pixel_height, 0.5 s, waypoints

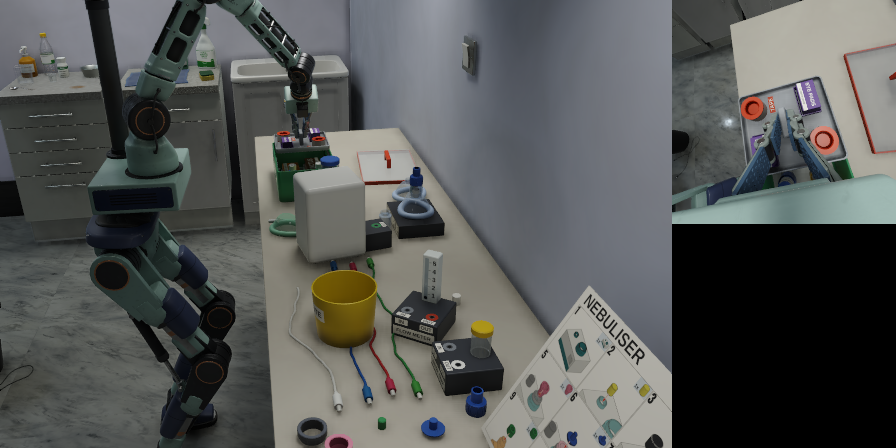R -127 636 2005, -8 83 56, 99 0 13, 11. Base. Camera 793, -1 43 90, 100 2 0

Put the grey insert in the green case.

R300133150501499501496 B500500500
